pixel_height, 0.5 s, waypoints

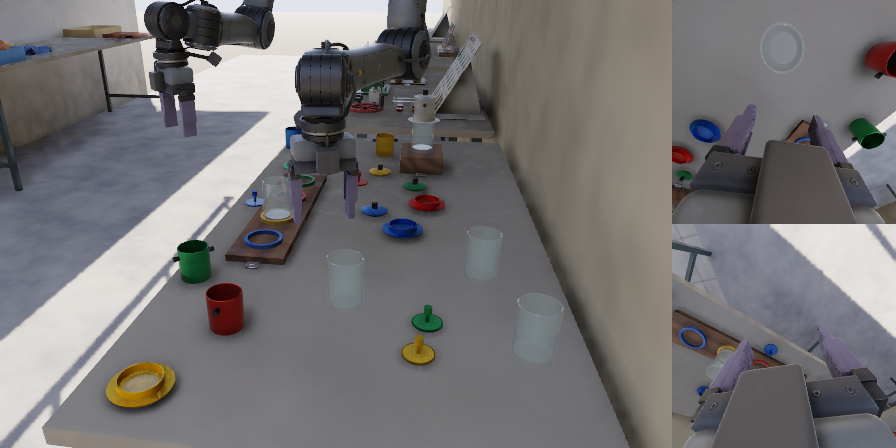R -331 283 1140, 0 100 0, -59 0 81, 94. L -21 342 813, 0 100 0, -98 0 -21, 76. Base. Camera 469, 0 41 91, 100 0 0

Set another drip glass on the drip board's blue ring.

L344241109500473501500 B500500500
